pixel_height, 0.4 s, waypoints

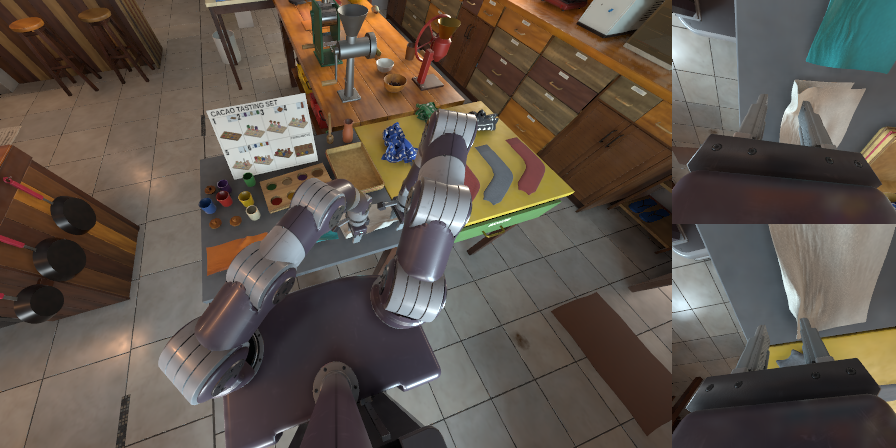R 245 794 454, -1 100 1, -30 -1 95, 44. L 70 794 397, -1 100 1, -29 -1 96, 45. Base. Camera 845, 0 87 49, 100 0 0

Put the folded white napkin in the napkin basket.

R396218068499500500503 L353230067499500500502 B500500500
